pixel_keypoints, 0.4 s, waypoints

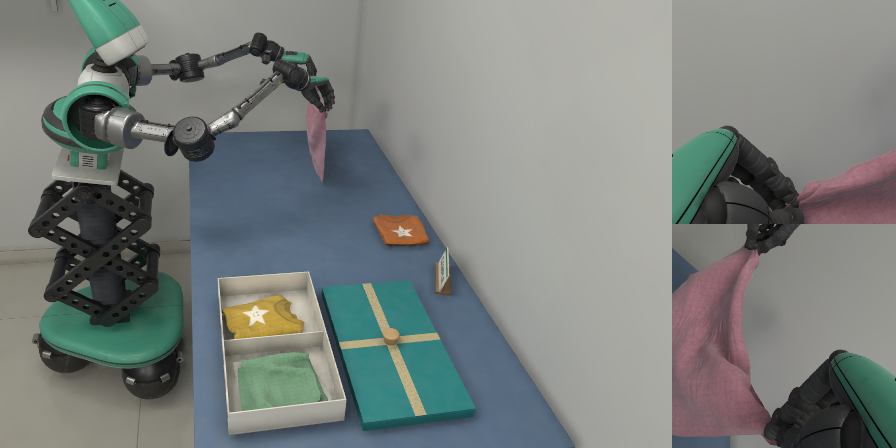R -43 -365 1884, 43 72 55, 27 -68 68, 0, tips 12 48 121, 21 45 124, 3 53 128, -13 47 122, -27 49 109. L -92 -507 2129, 41 72 56, -91 37 19, 0, tips 16 -38 125, 20 -52 126, 5 -49 126, -13 -47 122, -27 -49 110. Base. Camera 990, 7 -85 -52

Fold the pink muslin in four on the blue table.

R477261491498309491499304491t508530481i498481489m503483490r500500500l500501500 L462227491479271491484266491t505458475i499523488m500514492r500500500l500500500 B500500500
